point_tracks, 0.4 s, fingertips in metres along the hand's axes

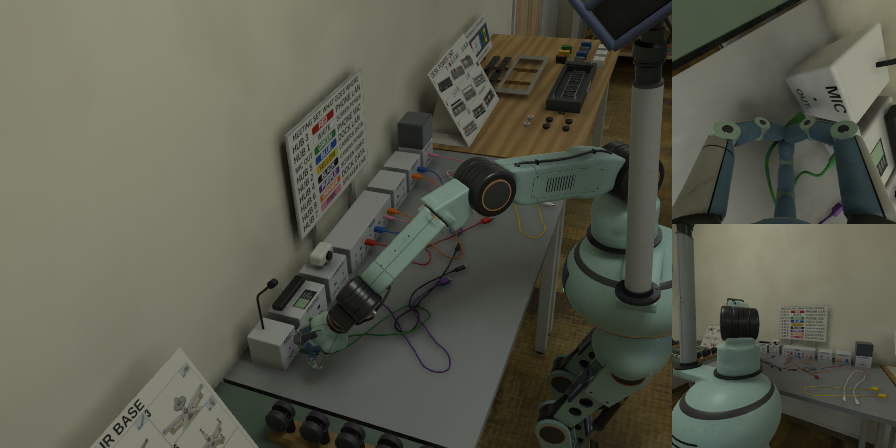R -58 302 1611, -42 59 69, 0 -76 65, 1, tips 0 -7 134, 6 4 130, -8 8 134. Base. Camera 1977, -9 -83 -55
0: (331.5, 327.9, 1.528)
1: (310.1, 356.7, 1.605)
2: (310.3, 348.7, 1.618)
3 thumb: (0.000, -0.007, 0.134)
4 index: (0.006, 0.004, 0.130)
5 middle: (-0.008, 0.008, 0.134)
base: (0.000, 0.000, 0.000)

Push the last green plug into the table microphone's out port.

0: (328.4, 328.0, 1.528)
1: (306.7, 356.0, 1.605)
2: (307.0, 348.4, 1.618)
3 thumb: (0.000, 0.003, 0.127)
4 index: (0.001, 0.000, 0.127)
5 middle: (0.002, -0.001, 0.125)
